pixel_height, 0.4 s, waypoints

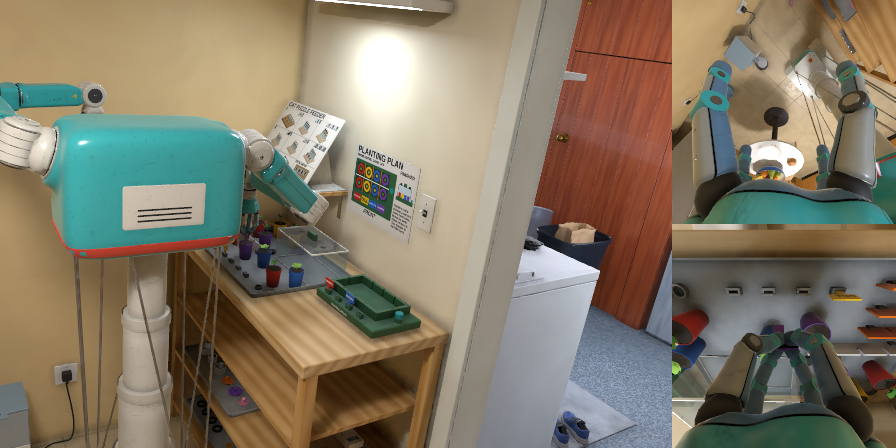R -228 739 1978, 1 100 1, 22 -1 98, 2, tips 0 -7 123, 8 0 123, 0 8 123, -9 0 123. L -673 507 1763, 0 100 0, 85 0 53, 126, tips 0 73 123, 73 0 123, 0 -73 123, -73 0 123. Base. Camera 872, 4 32 95, 99 -12 0

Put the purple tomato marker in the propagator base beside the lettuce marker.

R276236158502499497498t500512493i485500490m500484491r515500491 L091165365 B500500500
